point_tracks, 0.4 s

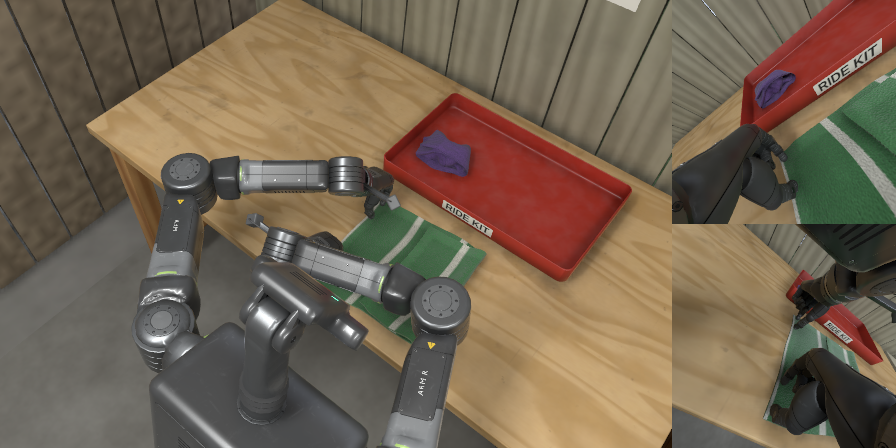R -35 92 1368, -1 59 81, 70 -57 43, 18, tips 15 24 124, 15 70 125, 6 44 74, -10 40 66, -21 39 60. L 93 -37 1464, 0 60 80, -59 65 -48, 17, tips 15 -24 124, 15 -70 125, 6 -43 74, -10 -40 66, -22 -39 60. Base. Camera 1968, 0 -60 -80
0: (317.6, 233.7, 1.271)
1: (312.0, 272.0, 1.360)
2: (324.8, 261.2, 1.376)
3: (0.015, 0.024, 0.124)
4: (0.015, 0.070, 0.125)
5: (0.006, 0.044, 0.074)
6: (-0.010, 0.040, 0.066)
7: (-0.021, 0.039, 0.060)
10: (379.1, 171.5, 1.367)
11: (371.7, 211.9, 1.455)
12: (380.9, 201.5, 1.473)
13: (0.015, -0.024, 0.124)
14: (0.015, -0.070, 0.125)
15: (0.006, -0.043, 0.074)
16: (-0.010, -0.040, 0.066)
17: (-0.022, -0.039, 0.060)
base: (0.000, 0.000, 0.000)

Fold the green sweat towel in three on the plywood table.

0: (317.8, 234.6, 1.275)
1: (314.4, 271.1, 1.366)
2: (322.6, 264.2, 1.376)
3: (0.015, 0.032, 0.123)
4: (0.016, 0.060, 0.123)
5: (0.006, 0.044, 0.069)
6: (-0.010, 0.040, 0.060)
7: (-0.020, 0.040, 0.055)
10: (379.1, 172.8, 1.371)
11: (371.4, 213.2, 1.458)
12: (380.7, 202.7, 1.476)
17: (-0.021, -0.039, 0.060)
